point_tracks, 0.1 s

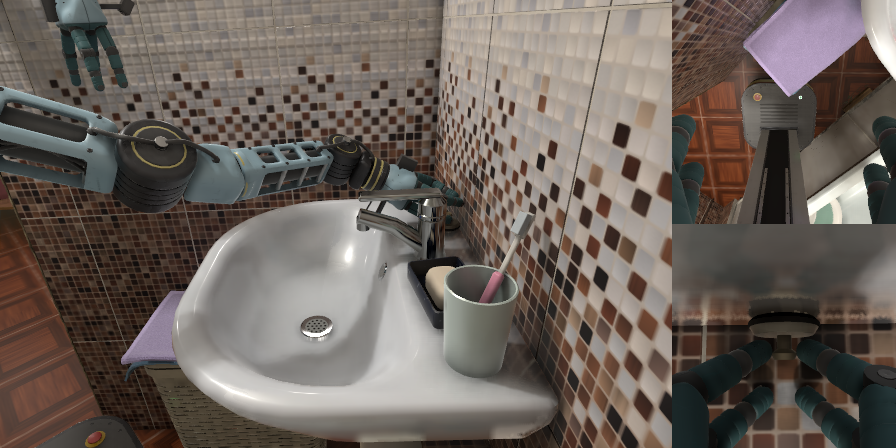R 205 -32 751, 92 36 17, 1 -44 90, 15, tips 19 -15 131, 19 16 131, -19 15 131, -19 -16 131. L -417 -253 722, 5 90 44, 70 28 -66, 112, tips 19 66 131, 19 -66 131, -19 -66 131, -19 66 131. Camera 1186, -5 -90 -44
0: (388.5, 180.6, 0.731)
1: (449.9, 209.4, 0.735)
2: (445.3, 201.7, 0.767)
3: (0.019, -0.015, 0.131)
4: (0.019, 0.016, 0.131)
5: (-0.019, 0.015, 0.131)
6: (-0.019, -0.016, 0.131)
10: (74.4, 0.5, 0.669)
11: (109.4, 80.3, 0.678)
12: (85.3, 76.5, 0.765)
13: (0.019, 0.066, 0.131)
14: (0.019, -0.066, 0.131)
15: (-0.019, -0.066, 0.131)
16: (-0.019, 0.066, 0.131)

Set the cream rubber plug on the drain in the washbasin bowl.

0: (388.8, 180.7, 0.731)
1: (450.0, 209.3, 0.736)
2: (445.6, 201.9, 0.766)
5: (-0.019, 0.011, 0.131)
6: (-0.019, -0.011, 0.131)
10: (74.4, 0.5, 0.669)
11: (109.5, 80.3, 0.679)
12: (85.4, 76.5, 0.765)
